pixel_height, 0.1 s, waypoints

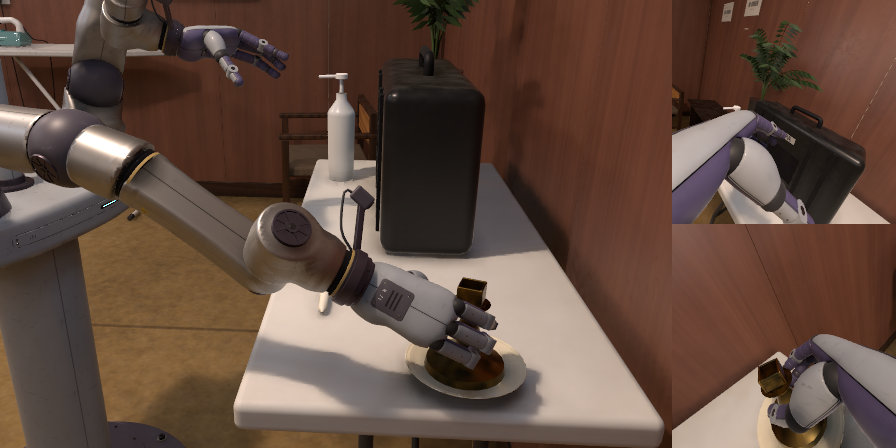R 163 375 645, 65 54 53, 60 5 -80, 35, tips 17 26 137, 25 77 138, 5 77 138, -14 77 133. L -139 140 1133, 76 53 -37, -53 18 -83, 106, tips 17 12 136, 28 -115 137, 6 -116 138, -18 -116 134. Camera 454, 0 36 93, 100 -1 0

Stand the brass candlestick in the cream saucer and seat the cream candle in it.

R464319081500500500501t500498500i501503500m500503500r499503500 L259070311t500498500i500503500m500503500r500503500
